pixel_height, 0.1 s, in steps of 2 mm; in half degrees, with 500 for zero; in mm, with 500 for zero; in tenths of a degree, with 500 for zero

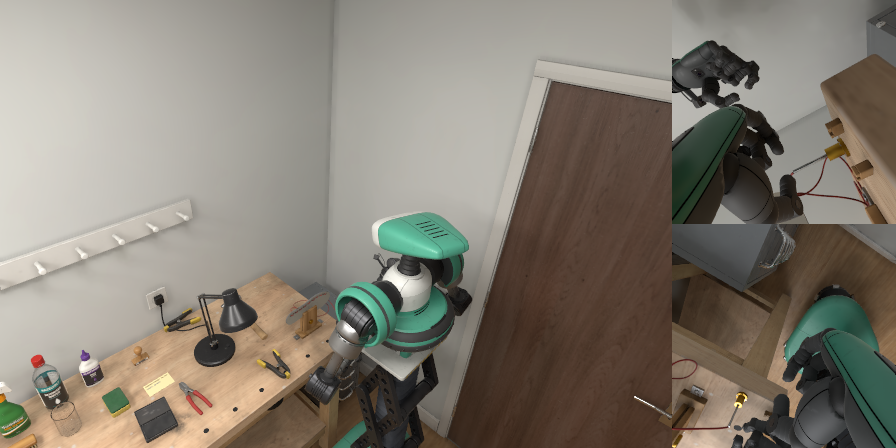R 176 1314 1479, -77 37 -52, 26 93 26, 6, tips 18 32 106, 18 62 108, 6 44 74, -10 40 66, -22 40 59. L 72 1339 1386, -70 20 69, -70 0 -71, 13, tips 17 -27 107, 18 -66 108, 6 -43 74, -10 -40 66, -21 -39 60. Base. Camera 1406, 2 52 85, 100 -3 0

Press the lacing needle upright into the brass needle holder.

R363298046500500500499t500500500i500500500m500500500r500500500l500500500 L344315044500500500501t500501500i499501500m500500500r500500500l500500500 B500500500
